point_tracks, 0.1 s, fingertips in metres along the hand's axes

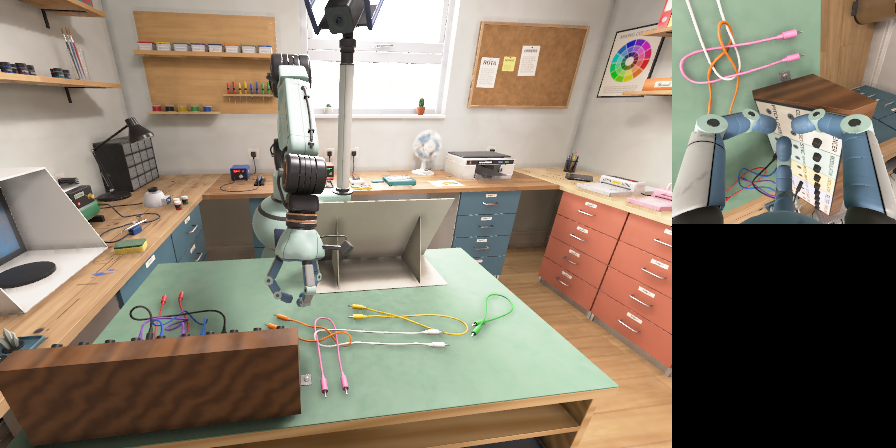R -76 156 596, -6 100 8, -53 4 -85, 19, tips 0 -18 132, 15 9 132, -15 9 132. Base. Camera 1339, 1 -93 -38
0: (299.5, 241.7, 0.586)
1: (302.8, 299.5, 0.612)
2: (290.0, 304.6, 0.579)
3 thumb: (0.000, -0.018, 0.132)
4 index: (0.015, 0.009, 0.132)
5 middle: (-0.015, 0.009, 0.132)
base: (0.000, 0.000, 0.000)

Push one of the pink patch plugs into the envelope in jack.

0: (315.6, 244.2, 0.592)
1: (320.9, 302.4, 0.612)
2: (308.3, 307.3, 0.579)
4 index: (0.016, 0.009, 0.133)
5 middle: (-0.015, 0.009, 0.133)
